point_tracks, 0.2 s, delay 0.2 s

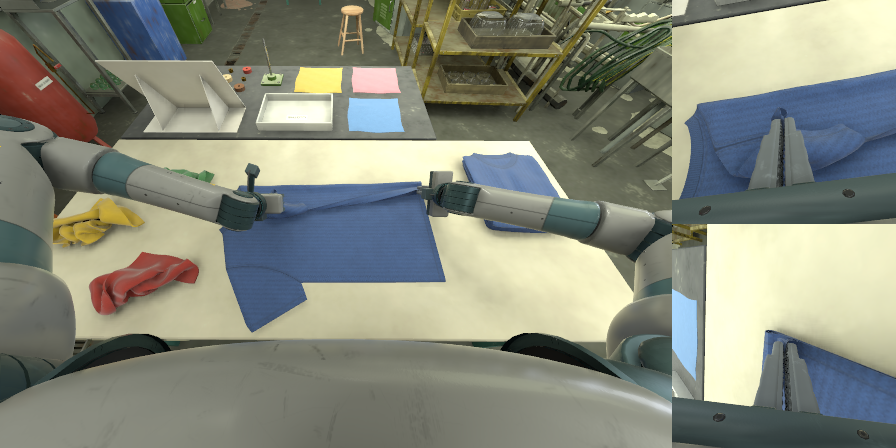R 300 -118 788, 1 -22 98, 0 98 22, 4. L -202 -86 718, 1 -23 97, 100 1 -1, 4. Base. Head 0 58. Camera 1458, 0 -53 -85
0: (435.0, 192.3, 0.671)
1: (420.6, 185.9, 0.785)
2: (420.1, 192.7, 0.790)
10: (259.6, 201.1, 0.602)
11: (275.8, 196.1, 0.718)
12: (268.5, 196.0, 0.719)
base: (0.000, 0.000, 0.000)
head: (-0.002, 1.011)

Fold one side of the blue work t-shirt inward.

0: (436.4, 179.8, 0.661)
1: (421.3, 178.9, 0.778)
2: (421.0, 185.2, 0.781)
10: (255.8, 175.7, 0.573)
11: (273.3, 175.9, 0.690)
12: (265.8, 175.8, 0.691)
